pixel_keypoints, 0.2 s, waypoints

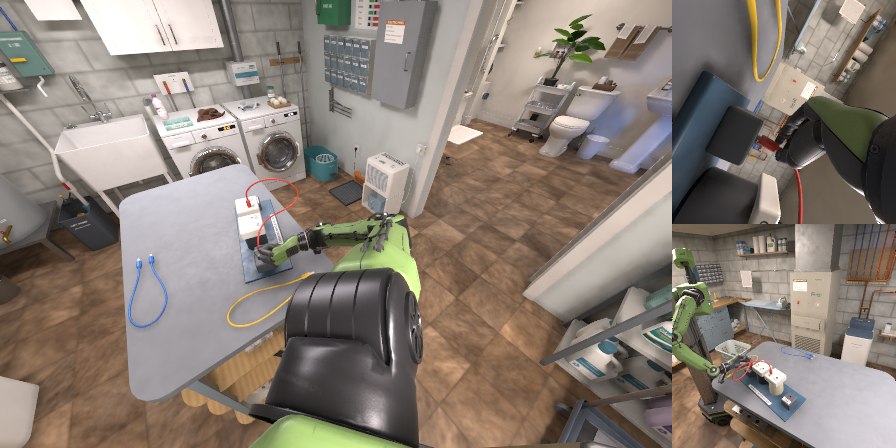R -257 89 758, -94 -14 32, -34 62 -71, 3, tips 13 36 124, 23 56 125, 4 51 125, -10 40 63. Base. Head -77 44. Camera 691, 0 -72 -69

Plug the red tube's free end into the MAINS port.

R454550502426536501424540510t505527488i498487494m500486492r500500497 B500500500 E501500
